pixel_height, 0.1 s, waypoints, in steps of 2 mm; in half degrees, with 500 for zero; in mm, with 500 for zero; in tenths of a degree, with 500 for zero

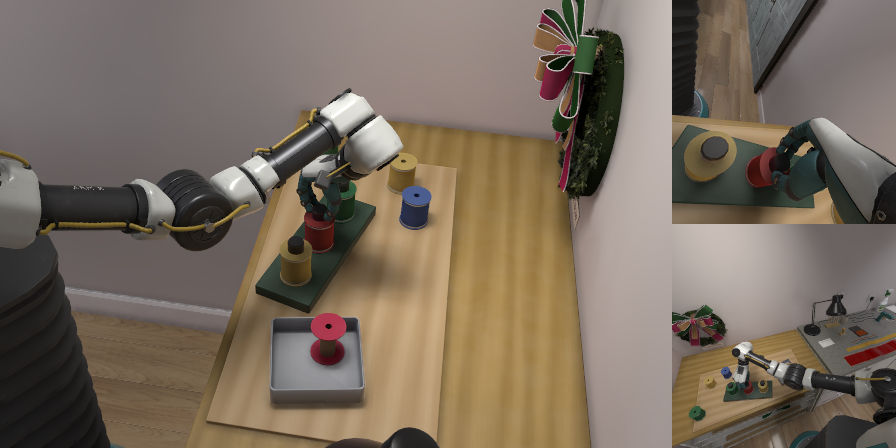R 4 947 1074, 0 100 0, -73 0 69, 22, tips 15 28 124, 23 66 124, 6 65 124, -10 40 64, -21 40 58. Base. Camera 1945, 2 67 74, 100 -3 0

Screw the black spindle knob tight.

R319208499500511500484t505538482i498481494m499483493r500500497l501499498 B500500500
